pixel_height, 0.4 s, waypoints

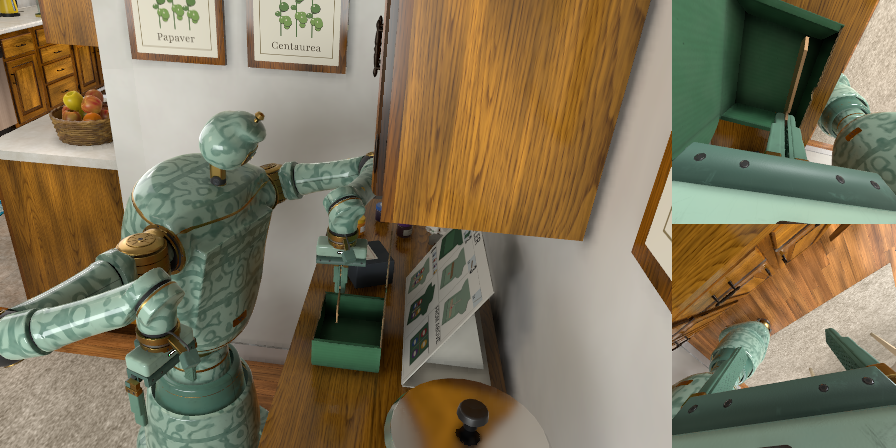R -267 728 720, 0 100 0, -47 0 -88, 110. L 38 731 1076, 0 100 1, -100 0 8, 2. Base. Camera 859, 2 47 88, 100 -4 0

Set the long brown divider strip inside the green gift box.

R166394131500500500500 L354295117499506499498 B500500500
